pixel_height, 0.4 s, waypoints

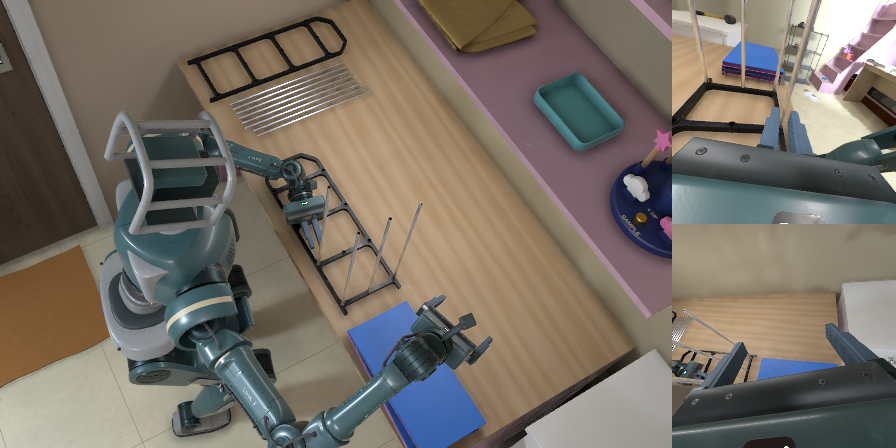R 356 1282 516, 58 57 58, 71 0 -71, 110. L 84 1660 877, 32 18 -93, -94 -1 -33, 13. Base. Camera 1728, 7 87 49, 100 -8 0

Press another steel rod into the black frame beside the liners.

R462320446 L319196091515467539500
